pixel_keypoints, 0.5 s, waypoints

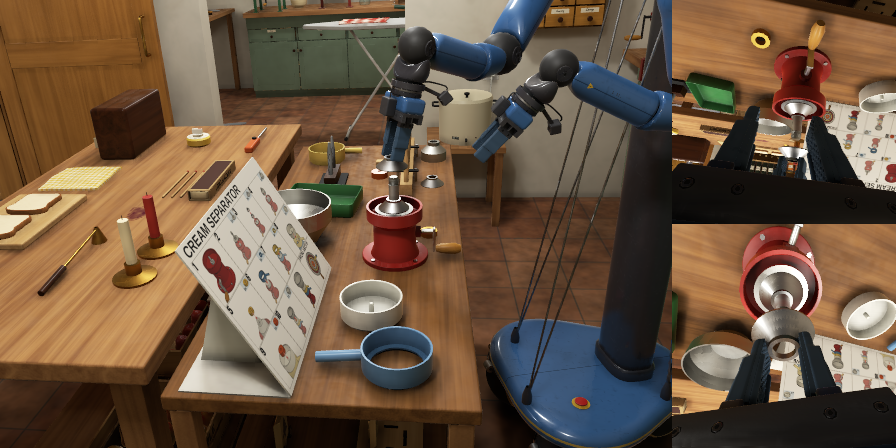R 121 -151 1299, -18 93 32, 37 37 -85, 31. L 313 -158 1314, -59 68 42, -15 43 -89, 49. Base. Camera 664, -6 -90 -42

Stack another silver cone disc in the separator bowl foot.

R569337511555417501559422522 L683326500 B500500500
